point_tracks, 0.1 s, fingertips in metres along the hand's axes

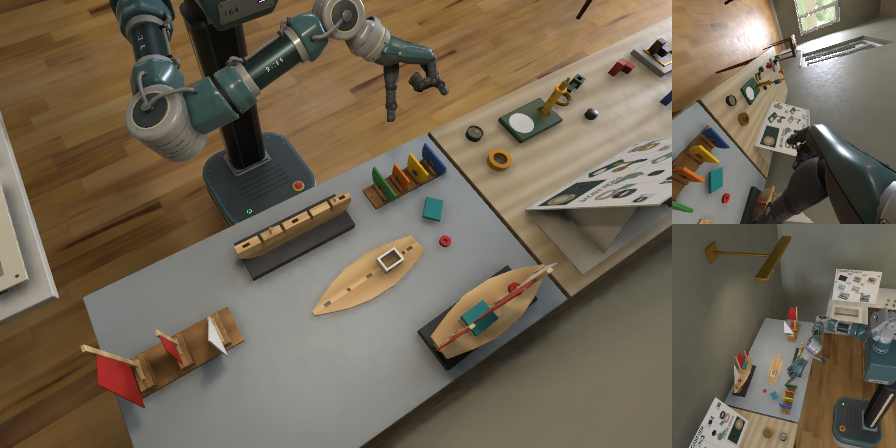R 156 -231 747, 34 78 52, 88 -46 11, 72, tips 15 -12 123, 15 105 124, 6 44 74, -10 40 66, -22 39 60. Base. Camera 825, 6 -44 -89
0: (401.0, 36.2, 0.684)
1: (396.2, 111.6, 0.741)
2: (437.6, 91.1, 0.752)
3 thumb: (0.015, -0.012, 0.123)
4 index: (0.015, 0.105, 0.124)
5 middle: (0.006, 0.044, 0.074)
6 ring: (-0.010, 0.040, 0.066)
7 little: (-0.022, 0.039, 0.060)
base: (0.000, 0.000, 0.000)

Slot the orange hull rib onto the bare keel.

0: (401.7, 40.6, 0.693)
1: (397.4, 115.5, 0.742)
2: (436.6, 95.9, 0.760)
4 index: (0.016, 0.106, 0.124)
5 middle: (0.006, 0.043, 0.074)
7 little: (-0.021, 0.039, 0.060)
